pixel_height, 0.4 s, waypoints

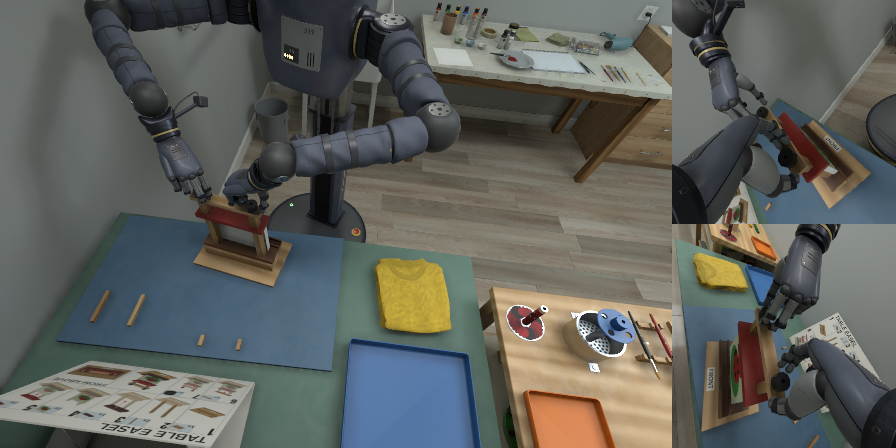R -301 625 567, -1 100 0, 59 1 -80, 45, tips 14 17 125, 24 77 126, 6 77 126, -10 40 65, -21 39 59. L -166 624 527, 0 100 0, 89 0 -45, 44, tips 15 -17 124, 24 -76 125, 7 -76 125, -10 -39 64, -21 -38 58. Base. Camera 922, 5 80 60, 100 -6 0

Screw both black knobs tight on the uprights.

R198189296500437500500t500500500i500501500m500500500r500500500l500500500 L251203296500437500501t500500500i500500500m500500500r500499502l500500501 B500500500
